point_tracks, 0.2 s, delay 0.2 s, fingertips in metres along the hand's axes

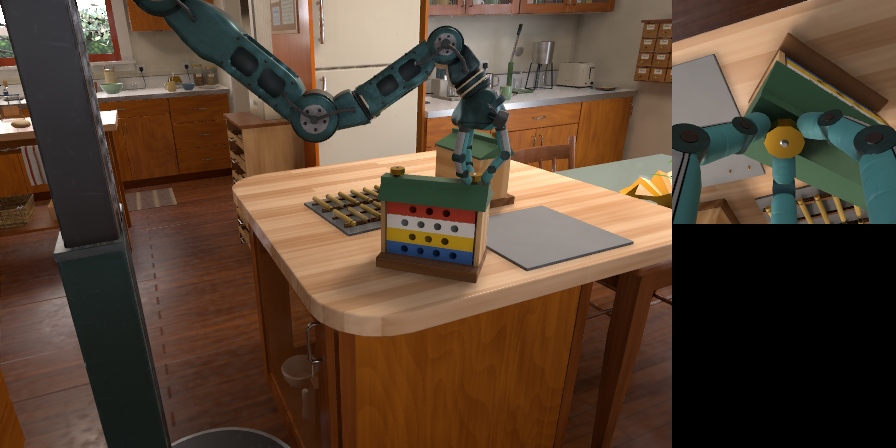R 268 -96 927, 3 93 37, -92 -12 37, 25, tips 0 -21 153, 18 10 153, -18 11 153. Base. Camera 1377, -3 -93 -37
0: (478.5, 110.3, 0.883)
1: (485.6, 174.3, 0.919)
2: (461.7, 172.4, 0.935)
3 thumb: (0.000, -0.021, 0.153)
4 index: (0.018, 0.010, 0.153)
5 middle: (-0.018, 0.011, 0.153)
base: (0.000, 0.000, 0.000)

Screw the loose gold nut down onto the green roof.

0: (478.4, 110.1, 0.882)
1: (480.3, 174.3, 0.918)
2: (466.5, 172.0, 0.935)
3 thumb: (0.000, -0.010, 0.148)
4 index: (0.003, 0.002, 0.146)
5 middle: (-0.003, 0.002, 0.146)
